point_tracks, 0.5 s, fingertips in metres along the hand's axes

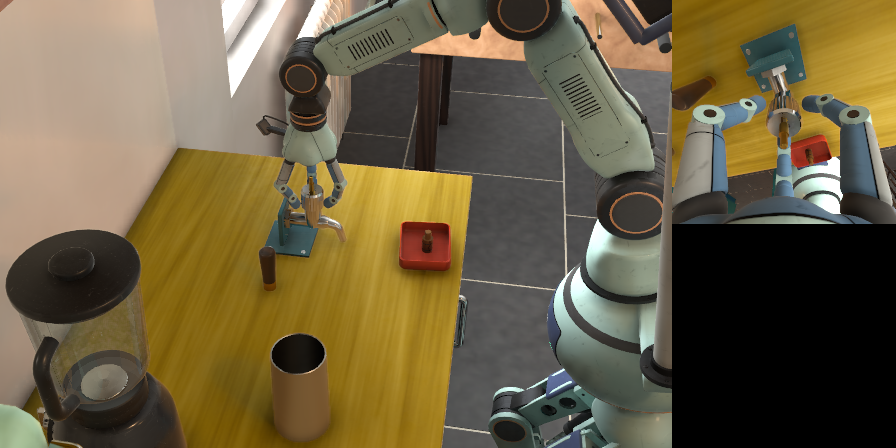R -42 -50 1499, 2 77 63, 85 -34 39, 48, tips 0 -32 146, 27 16 146, -27 16 146. Base. Camera 1906, -1 -78 -63
0: (308.3, 136.5, 1.423)
1: (294.1, 200.6, 1.486)
2: (327.6, 187.9, 1.512)
3 thumb: (0.000, -0.032, 0.146)
4 index: (0.027, 0.016, 0.146)
5 middle: (-0.027, 0.016, 0.146)
base: (0.000, 0.000, 0.000)

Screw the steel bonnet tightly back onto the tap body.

0: (308.3, 136.7, 1.423)
1: (310.8, 206.4, 1.472)
2: (311.3, 182.4, 1.526)
3 thumb: (0.000, -0.032, 0.147)
4 index: (0.028, 0.016, 0.146)
5 middle: (-0.028, 0.016, 0.147)
